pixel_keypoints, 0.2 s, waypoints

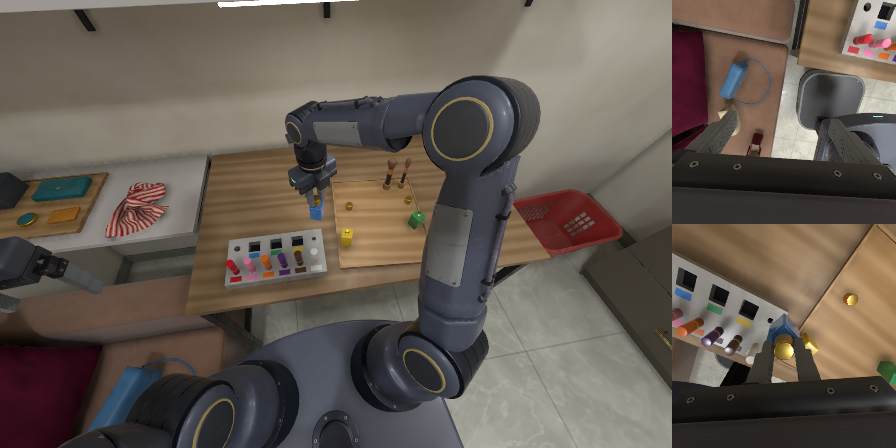R -54 -68 669, 0 57 82, 75 -54 37, 24. L -444 110 387, 0 57 82, 97 -20 14, 110. Camera 704, 0 -56 -83

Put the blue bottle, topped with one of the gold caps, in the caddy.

R463414490466469496469461488 L130553501
